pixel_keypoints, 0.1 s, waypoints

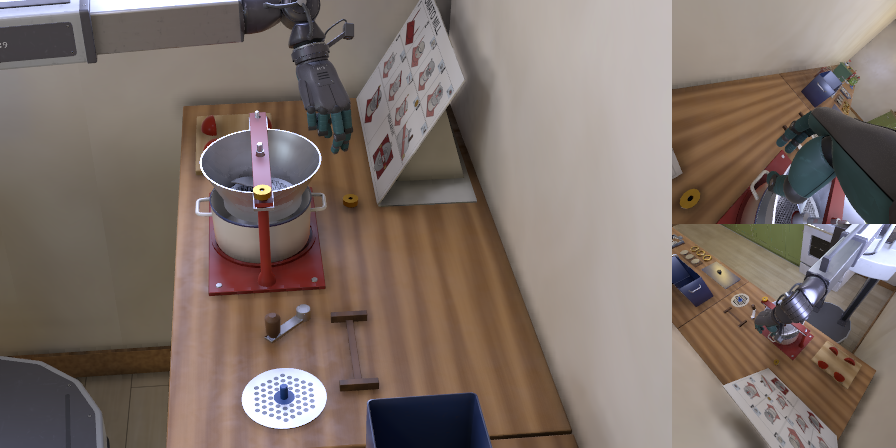R -4 -149 1835, 1 82 57, 39 53 -76, 36, tips 15 22 122, 24 73 123, 6 73 123, -8 31 78, -19 32 71. Base. Camera 1142, 0 -81 -58

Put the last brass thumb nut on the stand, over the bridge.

R508295539502371539515396537t500499500i500500500m500500500r500500499l500500501 B500501500
